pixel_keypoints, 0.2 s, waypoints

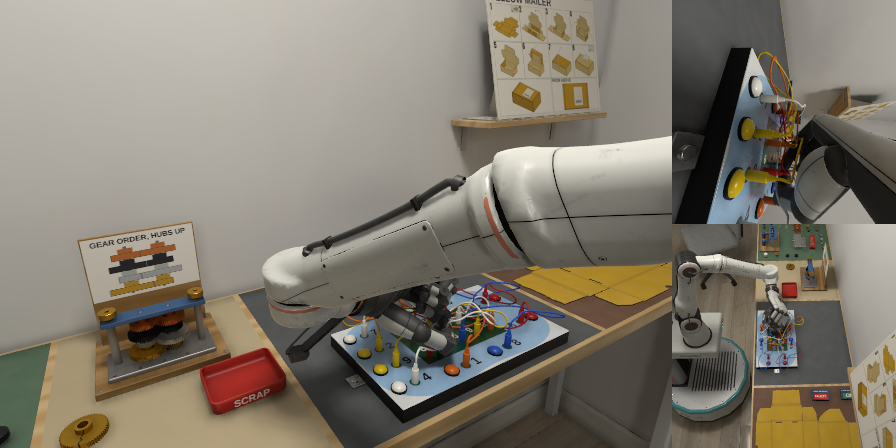R 186 173 637, 83 55 9, 19 -43 89, 0, tips 23 55 154, 26 77 156, 9 61 96, -14 57 86, -30 57 77. Base. Camera 419, -3 -95 -31

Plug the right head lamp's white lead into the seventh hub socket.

R556613502618679502617667502t503511495i503489494m500500494r499501495l500502496 B501500500
